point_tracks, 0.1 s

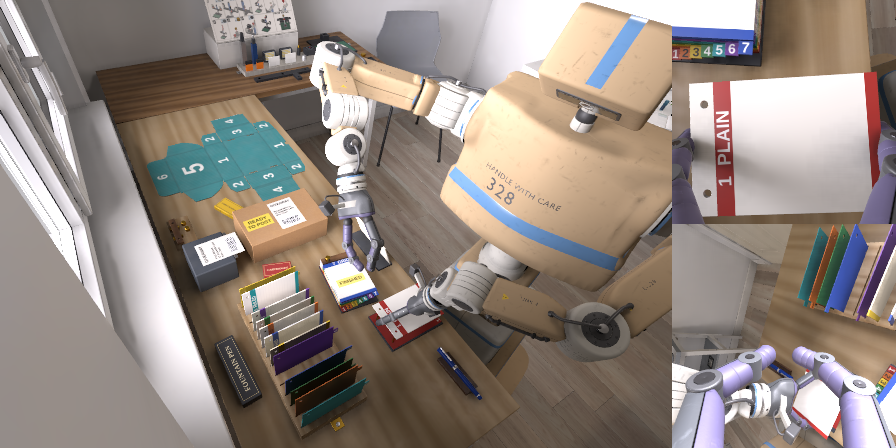R 58 80 796, 17 98 5, -62 7 78, 14, tips 0 -16 146, 0 15 146. L 177 219 1007, -27 37 89, 87 -30 39, 126, tips 0 80 141, 0 -80 142. Base. Camera 914, 7 -69 -72
0: (354.1, 204.0, 0.790)
1: (369.7, 263.0, 0.783)
2: (358.3, 262.9, 0.809)
3: (0.000, -0.016, 0.146)
4: (0.000, 0.015, 0.146)
10: (427.0, 299.4, 0.901)
11: (427.0, 298.1, 1.036)
12: (381.0, 320.4, 0.979)
13: (0.000, 0.080, 0.141)
14: (0.000, -0.080, 0.142)
base: (0.000, 0.000, 0.000)

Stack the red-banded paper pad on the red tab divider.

0: (353.9, 204.0, 0.790)
1: (369.5, 263.0, 0.783)
2: (358.0, 262.8, 0.809)
4: (0.000, 0.015, 0.147)
10: (426.8, 300.9, 0.904)
11: (426.7, 299.5, 1.039)
12: (380.9, 321.7, 0.982)
13: (0.000, 0.050, 0.150)
14: (0.000, -0.028, 0.150)
